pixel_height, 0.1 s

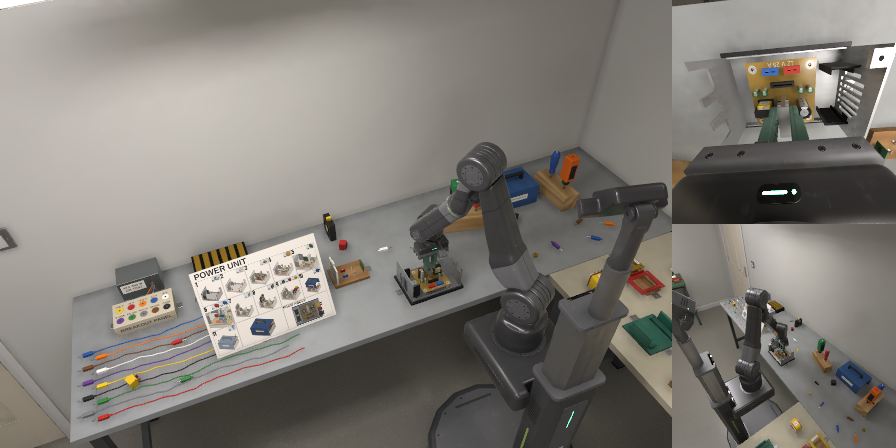R 226 1394 1285, 0 100 0, -94 0 -35, 16. Base. Camera 1470, -5 67 74, 100 8 0

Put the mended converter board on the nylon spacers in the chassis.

R429265074500500500484 B500500500
